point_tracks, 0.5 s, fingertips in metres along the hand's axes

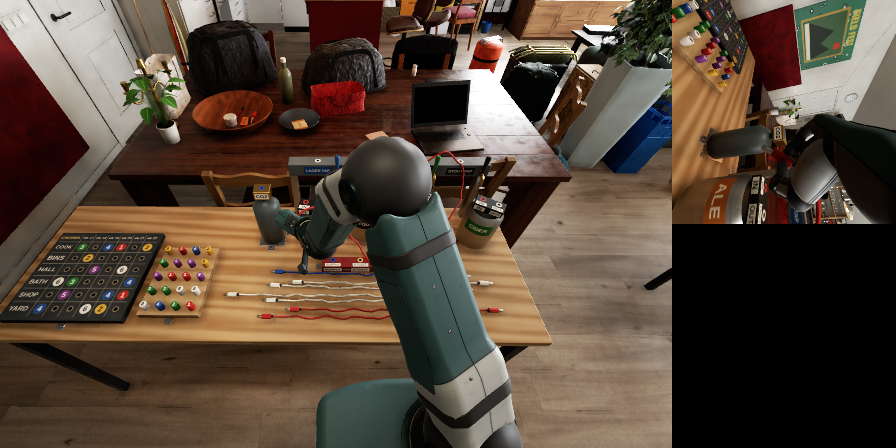R -121 -1 880, 8 3 100, -84 -54 8, 1, tips 18 36 105, 18 60 107, 6 45 63. Base. Camera 949, 0 -65 -76
0: (283.8, 221.3, 0.761)
1: (296.8, 224.6, 0.879)
2: (290.9, 220.8, 0.881)
3 thumb: (0.018, 0.036, 0.105)
4 index: (0.018, 0.060, 0.107)
5 middle: (0.006, 0.045, 0.063)
base: (0.000, 0.000, 0.000)

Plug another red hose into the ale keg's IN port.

0: (288.4, 205.3, 0.835)
1: (304.4, 198.7, 0.948)
2: (298.6, 196.6, 0.950)
3 thumb: (0.020, 0.056, 0.092)
4 index: (0.023, 0.038, 0.092)
